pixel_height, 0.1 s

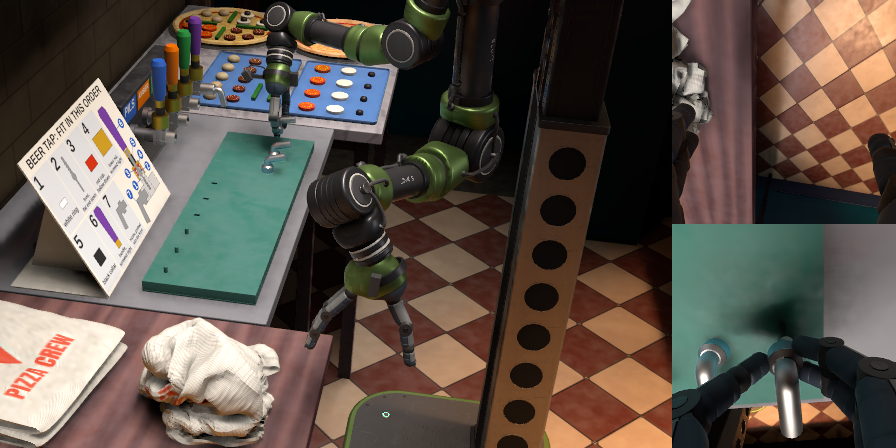R -81 945 2098, 2 100 0, 14 0 99, 17, tips 0 -19 144, 12 14 146, -12 16 146. L 89 883 1180, -12 98 -15, 99 10 -13, 126, tips 0 75 145, 12 -74 147, -12 -74 147. Base. Camera 994, 3 50 87, 100 -6 0

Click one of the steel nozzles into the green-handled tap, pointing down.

R272118063504501521485t500522490i500482492m500479491 L360346111500500500500 B500500500
